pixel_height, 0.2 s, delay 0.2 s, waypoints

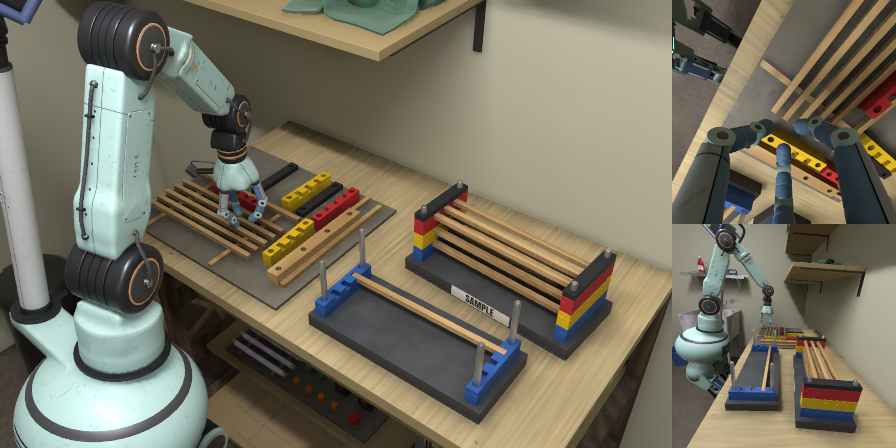R -239 914 1212, 0 100 -2, 55 2 83, 27, tips 0 -22 147, 19 11 147, -19 10 147. Base. Camera 1033, -2 61 79, 100 4 0

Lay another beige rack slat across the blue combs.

R223211108497498504500t500500500i500500500m500500500 B500500500
